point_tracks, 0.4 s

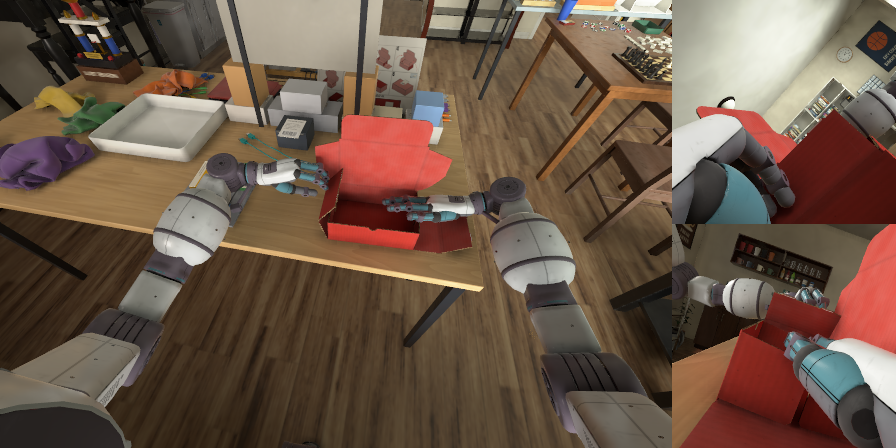R 242 21 792, -52 62 59, -84 -49 -22, 33, tips 65 130 92, 37 178 119, 7 189 126. L -54 -105 759, 76 26 59, -65 38 66, 31, tips 22 -32 153, 30 -83 154, 6 -84 154. Base. Camera 630, 0 -61 -79
0: (445.3, 203.6, 0.722)
1: (421.7, 234.3, 0.798)
2: (408.1, 225.8, 0.786)
3: (0.065, 0.130, 0.092)
4: (0.037, 0.178, 0.119)
5: (0.007, 0.189, 0.126)
10: (279.6, 171.0, 0.688)
11: (311.2, 190.8, 0.776)
12: (321.8, 182.4, 0.742)
13: (0.022, -0.032, 0.153)
14: (0.030, -0.083, 0.154)
15: (0.006, -0.084, 0.154)
base: (0.000, 0.000, 0.000)

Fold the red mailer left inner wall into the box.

0: (444.2, 205.0, 0.724)
1: (421.3, 235.8, 0.800)
2: (407.4, 227.2, 0.789)
3: (0.066, 0.128, 0.093)
5: (0.005, 0.188, 0.128)
10: (296.6, 174.4, 0.689)
11: (326.5, 191.0, 0.780)
12: (337.5, 182.6, 0.745)
14: (0.030, -0.084, 0.154)
